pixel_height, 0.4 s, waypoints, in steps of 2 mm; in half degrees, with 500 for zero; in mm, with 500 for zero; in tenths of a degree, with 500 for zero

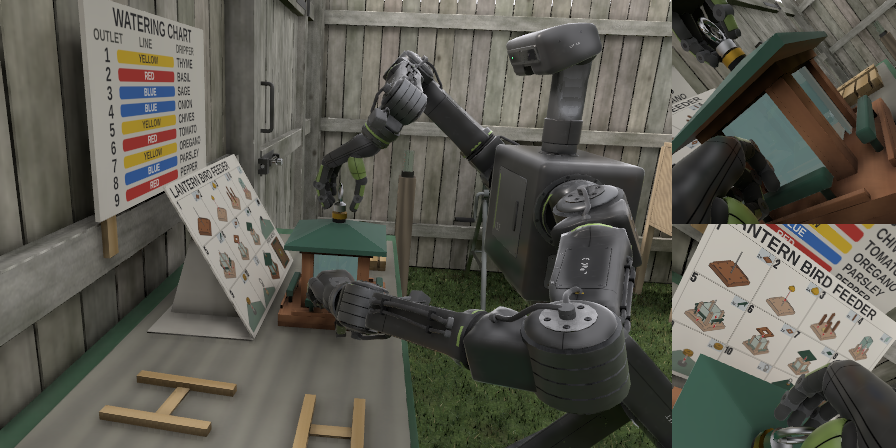R 18 221 972, -1 100 0, -94 -1 33, 38, tips 15 20 125, 21 73 125, 4 73 125, -12 74 122, -27 76 109. L 13 403 873, -16 82 55, 23 57 -79, 25, tips 16 -19 107, 17 -75 107, 6 -43 74, -10 -40 66, -21 -39 60. Base. Camera 1271, 1 26 97, 100 -4 0

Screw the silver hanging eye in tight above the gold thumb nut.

R340202525500407501501t500500500i500500500m500500500r500500500 L333318428498500499486t500500500i501510500m500500500r500501500l500500500 B500500500
